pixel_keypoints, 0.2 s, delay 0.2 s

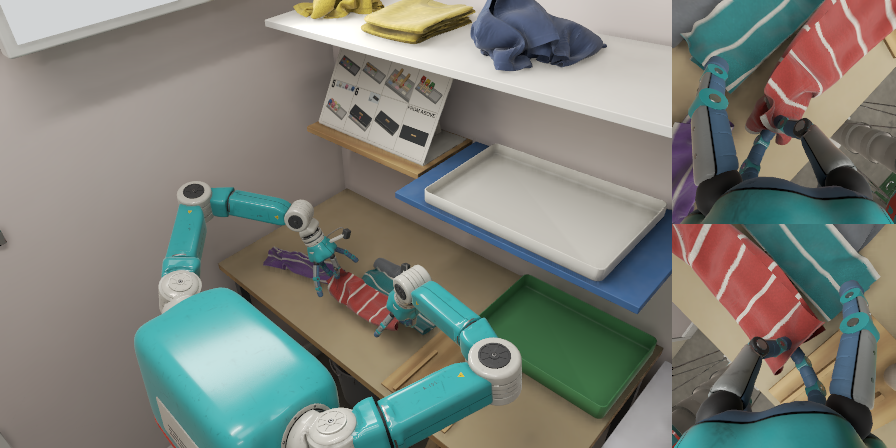R 162 237 1426, -5 48 88, 66 68 -33, 0, tips 0 2 120, 75 0 122, 0 16 120, -75 0 122. L 6 148 1563, 49 80 34, 57 0 -82, 1, tips 0 -7 120, 75 0 122, 0 -21 121, -75 0 121. Base. Camera 1153, -8 -80 -59

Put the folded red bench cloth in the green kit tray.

R569610497559631497563636499t500510492i501500500m500482490r499500500 L479526500502576501500575496t500490492i500500499m500517492r500500500 B500500500
